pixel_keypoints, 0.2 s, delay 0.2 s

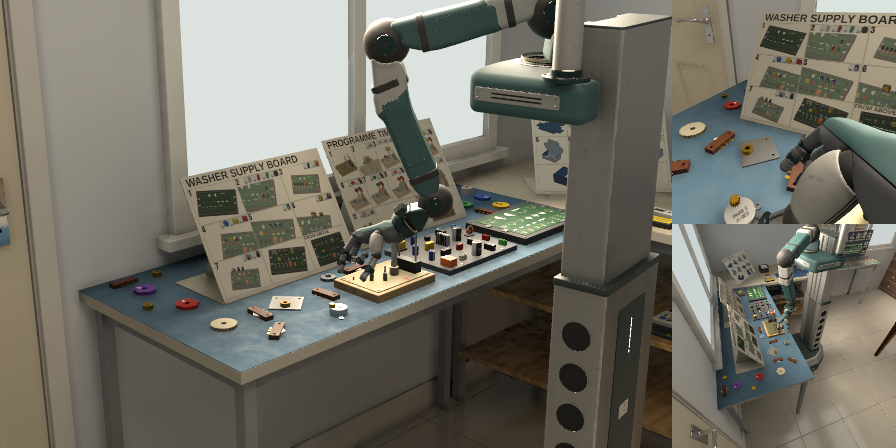R 37 104 2167, -43 89 -18, -71 -21 67, 33, tips 15 13 124, 15 80 125, 6 44 74. Base. Camera 1625, -1 -95 -31

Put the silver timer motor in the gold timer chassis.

R527542496512618492494609492t500500500i500500500m500500500
